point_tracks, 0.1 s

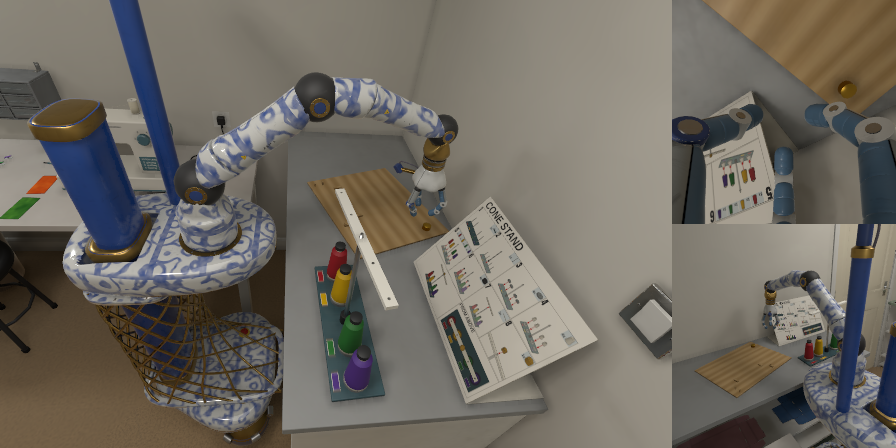R 253 -46 974, -3 73 68, 82 -37 43, 42, tips 0 -29 147, 25 14 147, -25 15 146. Base. Camera 1603, 9 -75 -66
0: (429.3, 173.9, 0.892)
1: (412.9, 211.3, 0.961)
2: (427.7, 203.9, 0.988)
3: (0.000, -0.029, 0.147)
4: (0.025, 0.014, 0.147)
5: (-0.025, 0.015, 0.146)
base: (0.000, 0.000, 0.000)

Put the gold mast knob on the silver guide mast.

0: (430.7, 177.4, 0.928)
1: (415.2, 212.9, 0.999)
2: (430.6, 206.2, 1.022)
4: (0.025, 0.015, 0.147)
5: (-0.026, 0.015, 0.146)
